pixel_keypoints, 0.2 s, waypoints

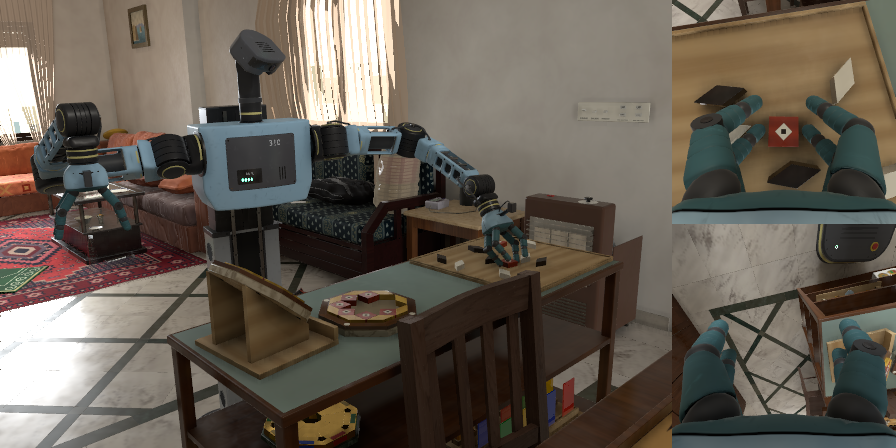R -505 6 1235, 4 97 24, 88 -14 44, 112, tips 19 -66 131, 19 66 131, -19 66 131, -19 -66 131. L 474 90 1611, 32 89 -33, -88 15 -46, 44, tips 19 30 131, 19 -30 131, -19 -30 131, -19 30 131. Base. Camera 1342, -4 -97 -24

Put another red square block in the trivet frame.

R250418500t500500500i500500500m500500500r500500500 L655489500666551501681546498t500495500i500505500m500505500r500495500 B500500500
